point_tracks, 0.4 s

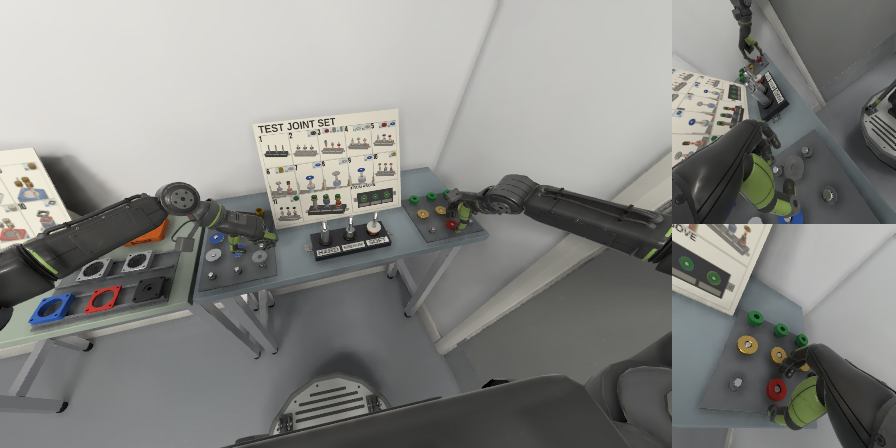R 355 -8 671, 1 67 74, 10 -74 66, 48, tips 15 16 125, 24 78 126, 6 78 126, -10 40 66, -22 39 59. L -211 73 601, 0 67 75, -97 18 -16, 31, tips 16 -15 107, 16 -78 108, 6 -44 74, -10 -40 66, -22 -39 60. Base. Head -10 48. Camera 1332, 0 -67 -75
0: (471.0, 189.1, 0.582)
1: (456.4, 228.9, 0.649)
2: (450.6, 212.4, 0.694)
3: (0.015, 0.016, 0.125)
4: (0.024, 0.078, 0.126)
5: (0.006, 0.078, 0.126)
6: (-0.010, 0.040, 0.066)
7: (-0.022, 0.039, 0.059)
10: (242.3, 219.9, 0.511)
11: (246.4, 252.0, 0.597)
12: (265.9, 248.3, 0.605)
13: (0.016, -0.015, 0.107)
14: (0.016, -0.078, 0.108)
15: (0.006, -0.044, 0.074)
16: (-0.010, -0.040, 0.066)
17: (-0.022, -0.039, 0.060)
base: (0.000, 0.000, 0.000)
head: (-0.174, 0.839)

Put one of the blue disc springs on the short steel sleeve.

0: (471.1, 189.1, 0.582)
1: (456.4, 228.9, 0.649)
2: (450.6, 212.4, 0.694)
4: (0.024, 0.079, 0.126)
7: (-0.021, 0.039, 0.059)
10: (244.9, 228.6, 0.532)
11: (248.6, 258.4, 0.618)
12: (267.3, 254.7, 0.626)
14: (0.015, -0.078, 0.108)
16: (-0.010, -0.041, 0.066)
17: (-0.021, -0.039, 0.060)
